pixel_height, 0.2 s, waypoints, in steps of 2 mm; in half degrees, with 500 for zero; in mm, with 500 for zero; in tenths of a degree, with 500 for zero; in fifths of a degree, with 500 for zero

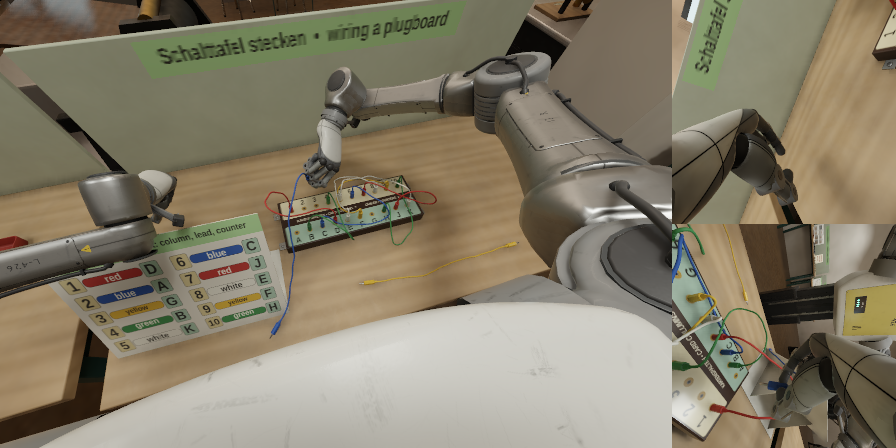R -72 504 433, -67 71 -22, 29 -2 -96, 0, tips 18 38 122, 21 60 123, 7 49 68, -12 47 60. L -424 517 354, -44 90 2, -3 0 -100, 12, tips 16 -30 122, 18 -71 124, 7 -47 80, -11 -43 71. Base. Head -17 59. Camera 1500, 0 86 51, 100 0 0

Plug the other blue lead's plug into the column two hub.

R300183481497502518499t501512496i501488493m500500500r500499500 L164207492500500501500t500500500i500500500m500500500r500500500 B500501500 E501500
